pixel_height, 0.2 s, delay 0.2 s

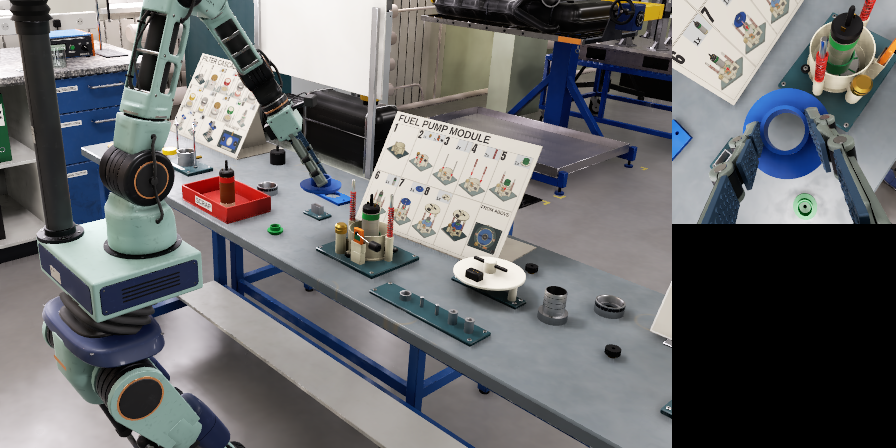R -27 563 1636, 53 85 1, 2 0 -100, 48. Base. Camera 725, 1 39 92, 100 -2 0

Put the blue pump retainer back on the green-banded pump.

R336151227500524500491 B500500500
